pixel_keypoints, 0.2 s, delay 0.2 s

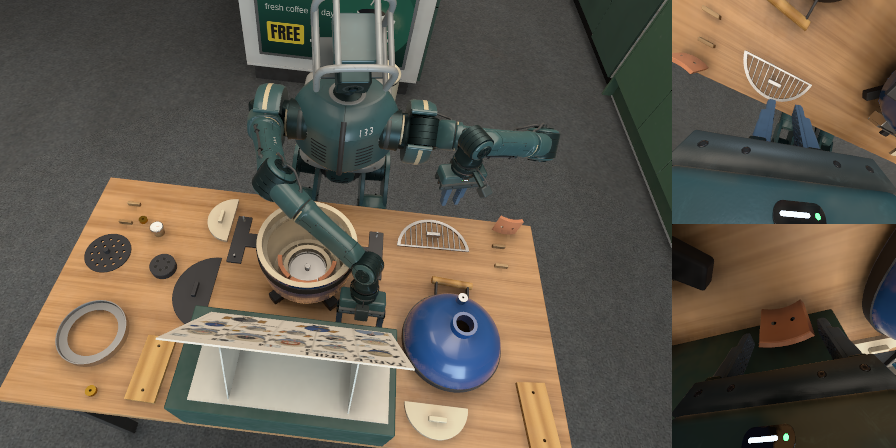R 57 269 1092, -8 80 59, 99 12 -2, 89. L 303 -65 1121, -6 57 82, -99 10 -14, 24. Base. Camera 1879, 5 -55 -83

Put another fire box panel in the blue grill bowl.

R526605500508650499535655500 L626417500 B500500500
